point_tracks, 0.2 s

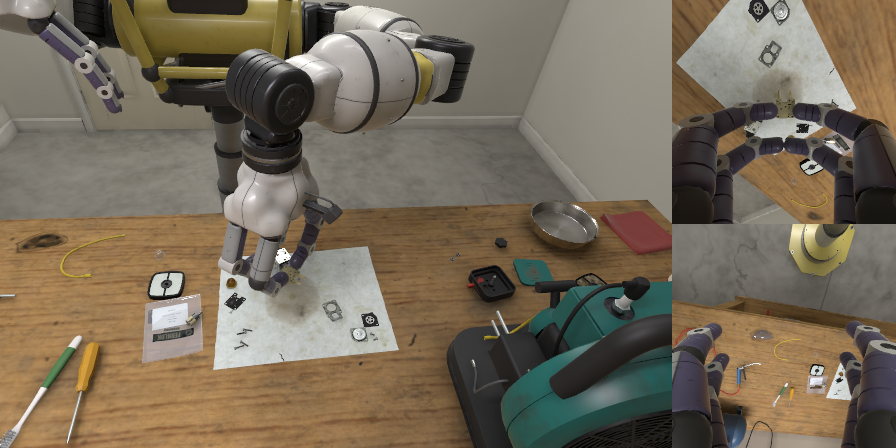R -547 -233 779, -5 73 68, 96 -16 25, 202, tips 29 -117 235, 29 116 235, -29 116 235, -29 -116 235. L -109 80 748, -8 73 68, -48 57 -67, 20, tips 29 24 211, 29 -21 211, -29 -12 207, -29 13 207. Camera 1561, 5 -73 -68
0: (15.0, 33.3, 0.697)
1: (-23.3, 105.1, 0.751)
2: (109.4, 94.6, 0.806)
3: (0.029, -0.117, 0.235)
4: (0.029, 0.116, 0.235)
5: (-0.029, 0.116, 0.235)
6: (-0.029, -0.116, 0.235)
10: (273.4, 218.1, 0.667)
11: (268.4, 274.3, 0.735)
12: (281.2, 260.2, 0.761)
13: (0.029, 0.024, 0.211)
14: (0.029, -0.021, 0.211)
15: (-0.029, -0.012, 0.207)
16: (-0.029, 0.013, 0.207)

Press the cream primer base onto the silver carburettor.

0: (15.4, 33.4, 0.696)
1: (-23.3, 105.1, 0.751)
2: (109.7, 94.9, 0.806)
10: (268.1, 193.9, 0.711)
11: (265.0, 245.0, 0.787)
12: (275.2, 238.4, 0.801)
13: (0.029, 0.018, 0.207)
14: (0.029, -0.012, 0.207)
15: (-0.029, -0.013, 0.208)
16: (-0.029, 0.014, 0.208)
